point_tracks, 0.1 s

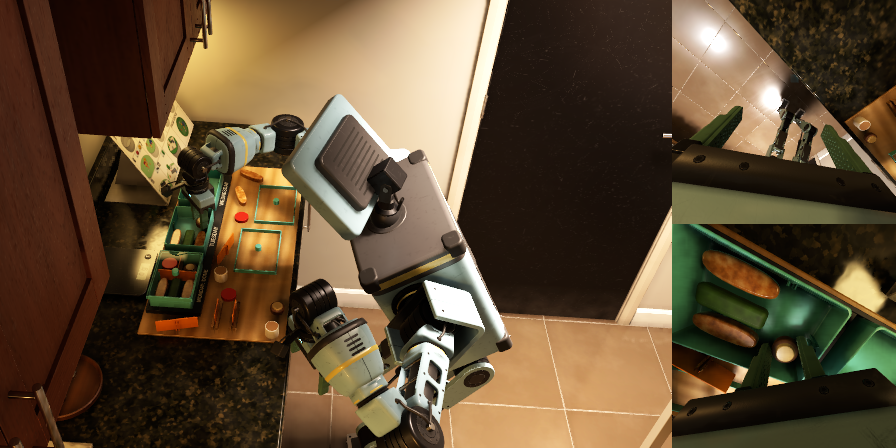R -390 -11 2062, -6 74 67, -60 -56 57, 36. L -56 301 1503, -6 74 67, -50 -61 62, 110. Base. Camera 1446, 6 -74 -67
0: (196.1, 186.8, 1.981)
1: (204.0, 224.6, 2.046)
2: (194.5, 213.7, 2.078)
10: (310.5, 330.0, 1.423)
11: (293.7, 344.4, 1.543)
12: (323.5, 389.7, 1.463)
base: (0.000, 0.000, 0.000)

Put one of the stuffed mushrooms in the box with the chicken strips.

0: (196.1, 186.8, 1.981)
1: (204.4, 225.1, 2.045)
2: (194.0, 213.2, 2.079)
10: (310.5, 330.1, 1.423)
11: (293.7, 344.5, 1.543)
12: (323.5, 389.8, 1.463)
